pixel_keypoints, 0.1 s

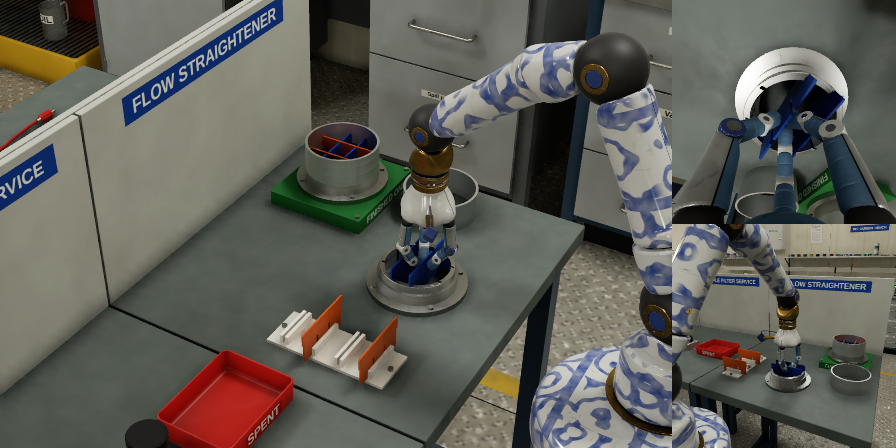R 147 58 1845, 0 81 58, -85 -30 43, 5, tips 0 -12 147, 8 6 146, -7 6 146. Base. Camera 1185, 0 -81 -58

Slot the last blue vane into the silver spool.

R591460500595555499580546500t500498499i503501500m498501500 B500500500
